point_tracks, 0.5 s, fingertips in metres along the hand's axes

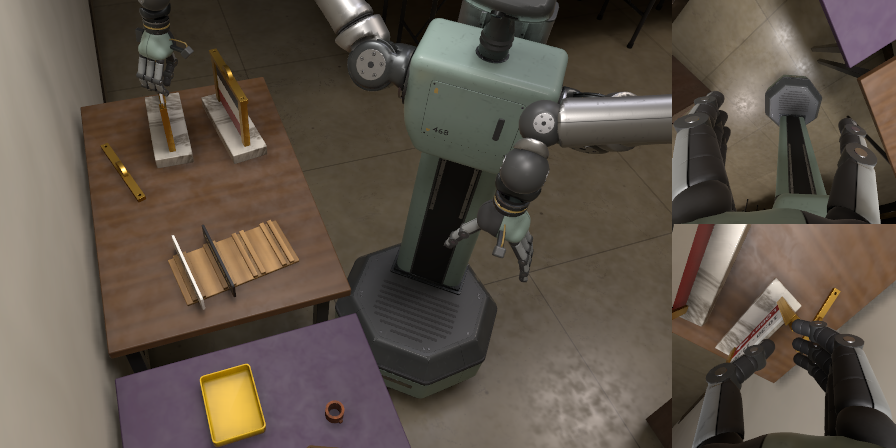R -435 -350 1483, -12 71 69, -37 61 -70, 20, tips 0 -20 144, 23 18 146, 0 17 146, -23 18 147. L 295 58 1146, -5 62 78, -93 -31 19, 126, tips 0 76 145, 23 -74 147, 0 -74 147, -23 -74 147. Base. Camera 1195, 5 -62 -78
0: (157.0, 38.6, 1.399)
1: (165.6, 79.5, 1.496)
2: (156.4, 86.6, 1.469)
3 thumb: (0.000, -0.020, 0.144)
4 index: (0.023, 0.018, 0.146)
5 middle: (0.000, 0.017, 0.146)
6 ring: (-0.023, 0.018, 0.147)
10: (504.4, 213.5, 1.052)
11: (450.9, 241.1, 1.160)
12: (525.0, 265.3, 1.132)
13 thumb: (0.000, 0.076, 0.145)
14 index: (0.023, -0.074, 0.147)
15 middle: (0.000, -0.074, 0.147)
16 ring: (-0.023, -0.074, 0.147)
base: (0.000, 0.000, 0.000)

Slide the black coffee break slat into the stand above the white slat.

0: (162.4, 60.2, 1.373)
1: (170.4, 100.7, 1.469)
2: (166.9, 109.3, 1.440)
5 middle: (0.000, 0.018, 0.146)
10: (504.4, 213.5, 1.052)
11: (450.8, 241.0, 1.160)
12: (524.9, 265.3, 1.132)
